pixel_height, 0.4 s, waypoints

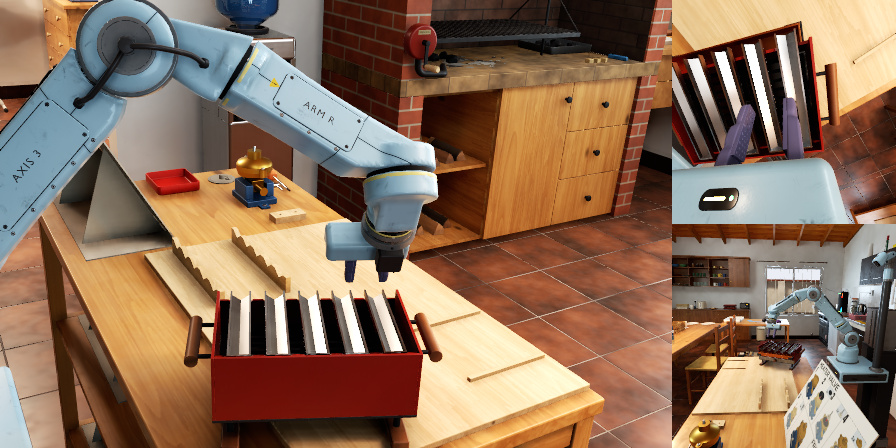R 78 442 897, -4 88 47, 99 -1 10, 34. Base. Camera 657, 2 38 92, 100 -4 0

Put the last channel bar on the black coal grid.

R345254250501500500538
